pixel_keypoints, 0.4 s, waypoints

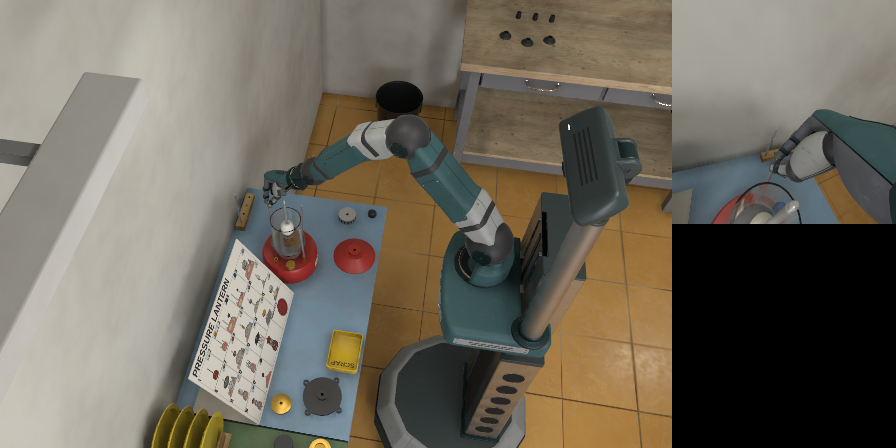R -197 -67 1886, -31 71 64, -58 -67 46, 0, tips 15 37 125, 16 54 126, 6 44 69. Base. Camera 1763, 0 -58 -81

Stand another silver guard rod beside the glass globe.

R444421506435471506431464506t500504498i500495498m500500501 B500500500
